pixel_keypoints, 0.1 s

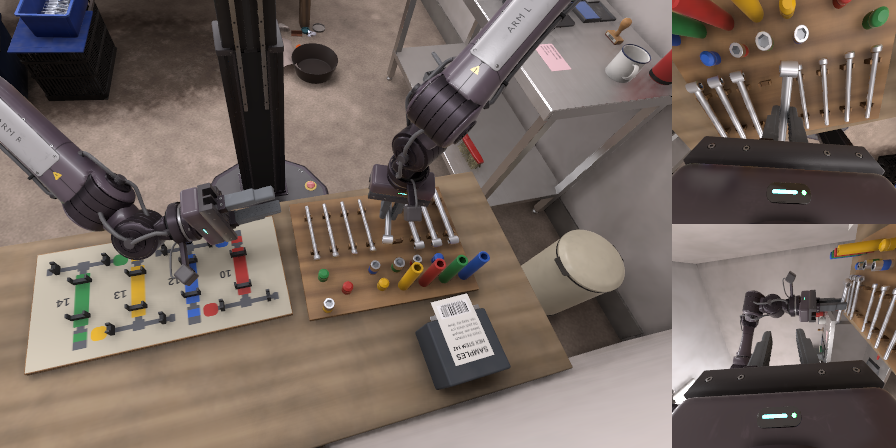R -105 -36 591, 97 -25 2, 9 43 90, 34. L 107 -23 752, -10 48 87, -99 -14 -4, 11. Base. Camera 1522, 11 -48 -87

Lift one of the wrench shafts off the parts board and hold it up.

R360493501 L559421457539474465549479461 B500500500
